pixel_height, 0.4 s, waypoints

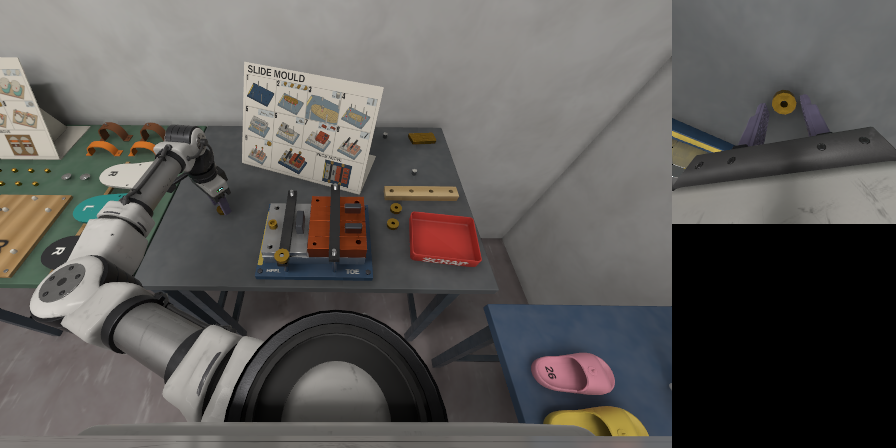R -332 598 494, -1 100 0, -76 -1 65, 45. Base. Head 0 54. Camera 608, 0 81 58, 100 0 0

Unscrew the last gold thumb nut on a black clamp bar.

R221198074500550500500 B500500500 E499500
